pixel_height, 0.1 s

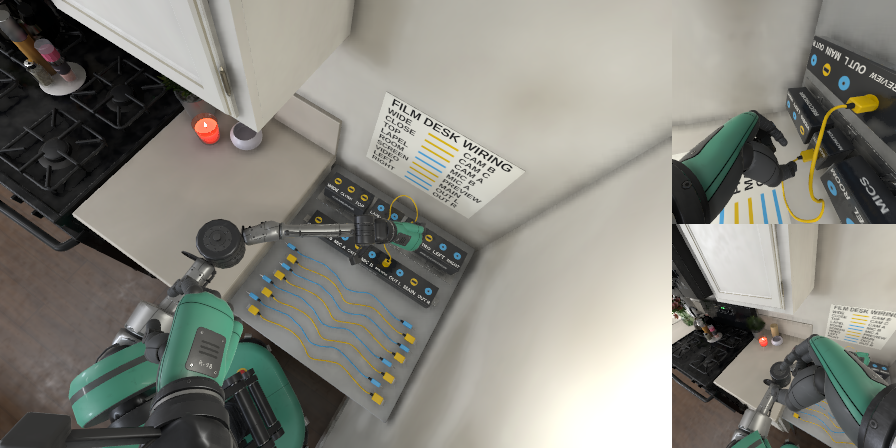R -168 429 49, -61 74 27, 40 0 92, 16, tips 15 25 124, 15 68 125, 6 44 74, -10 40 66, -21 39 59. L 292 897 331, 40 67 62, -84 0 54, 15, tips 15 -26 124, 15 -68 125, 6 -43 74, -10 -40 66, -22 -39 60. Base. Camera 1028, 8 93 36, 100 -8 0

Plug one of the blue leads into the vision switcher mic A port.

R164308599500500500501t500499500i500500500m499500500r500500500l500500500 L407230137494492501501t500500501i499500500m500500500r500500500l501500499 B500500500
